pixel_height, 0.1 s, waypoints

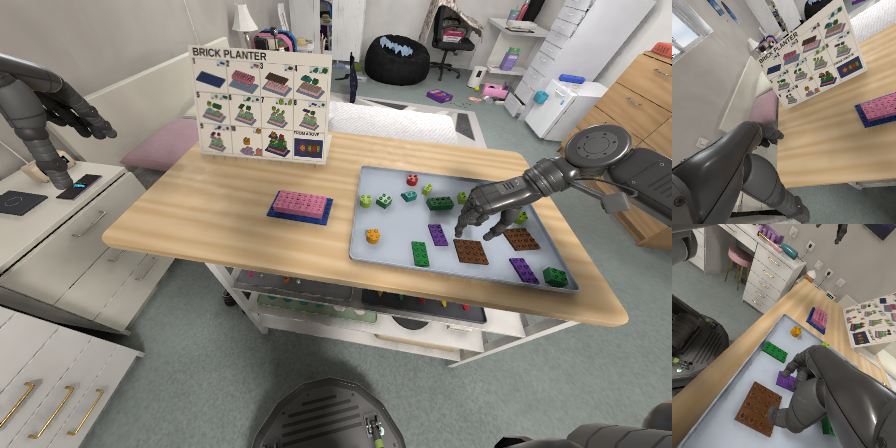R 316 383 298, -2 100 -10, -99 -1 10, 30, tips 15 16 124, 15 77 125, 7 44 75, -10 40 66, -21 40 59. L -336 185 272, 0 100 0, 20 0 -98, 96, tips 15 12 123, 21 -106 124, 4 -106 125, -13 -107 122, -28 -104 102. Base. Head -11 40. Camera 448, 3 77 64, 100 -3 0

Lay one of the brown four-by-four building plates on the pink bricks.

R481238054499499499501t500500500i500501500m500500500r500500499l500500500 L084151263500500500500 B500500500 E501500
